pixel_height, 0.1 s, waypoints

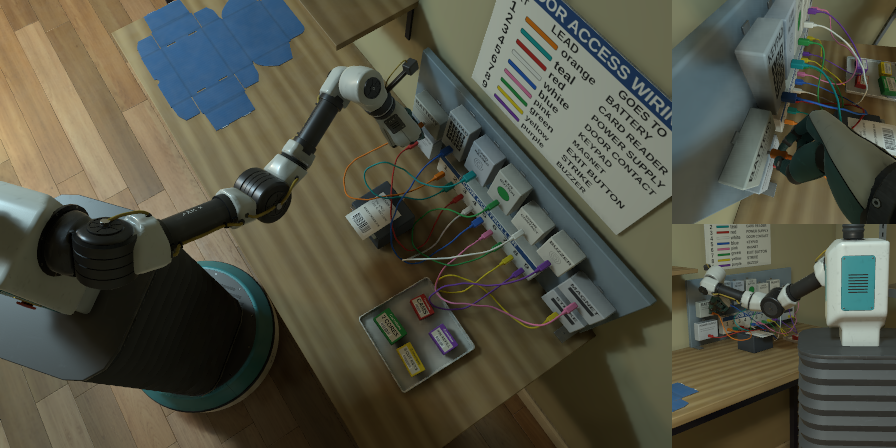R 145 1052 651, 36 80 47, 47 28 -84, 0, tips 14 37 123, 16 58 124, 7 45 62, -11 43 56, -22 42 51. Base. Camera 1216, -4 93 36, 100 5 0

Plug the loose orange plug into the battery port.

R417124164501502501500t507530485i507468483m500500500r501500500l501499501 B500500500
